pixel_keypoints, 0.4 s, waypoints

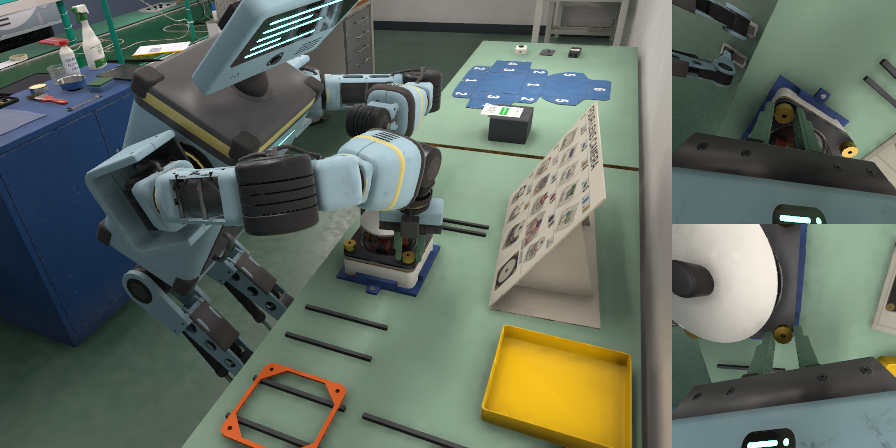R 140 57 1017, 4 77 63, 98 8 -16, 28. L 80 -26 1164, 7 84 54, 99 -2 -11, 28. Base. Camera 700, -7 -83 -55

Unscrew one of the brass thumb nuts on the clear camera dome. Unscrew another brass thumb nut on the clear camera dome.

R571467516559545506584546504 L533408500546480500524481500 B500500500
